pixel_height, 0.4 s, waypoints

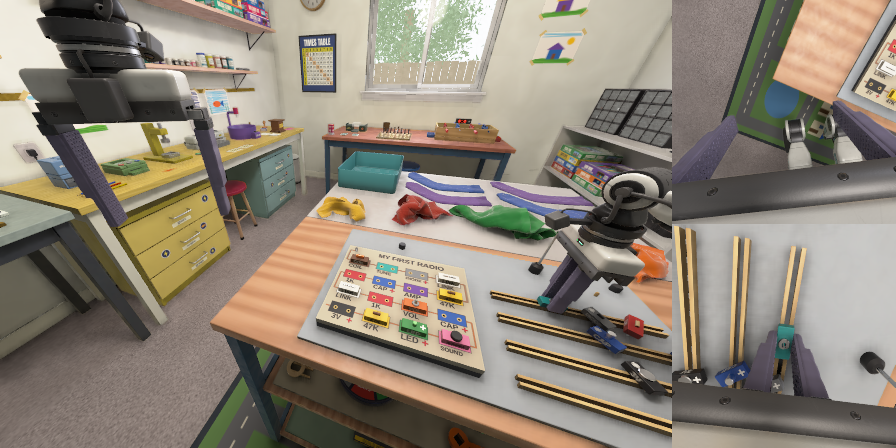R 468 396 321, 0 100 0, 32 0 95, 19. L -236 153 284, 0 100 0, 97 0 22, 128. Base. Camera 430, 0 53 85, 100 0 0

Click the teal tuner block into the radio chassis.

R554296046500500500481 B500500500
